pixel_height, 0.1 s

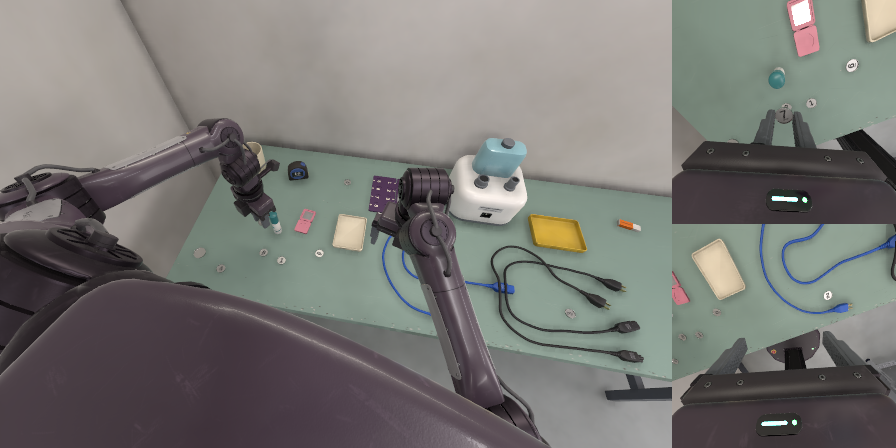R 142 566 293, 0 100 0, 89 0 -46, 110. L -207 668 437, 0 100 0, 75 0 -66, 25. Base. Camera 800, 0 84 54, 100 0 0

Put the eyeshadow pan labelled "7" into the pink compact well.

R399248234500500500500 L278211132500511500496 B500500500
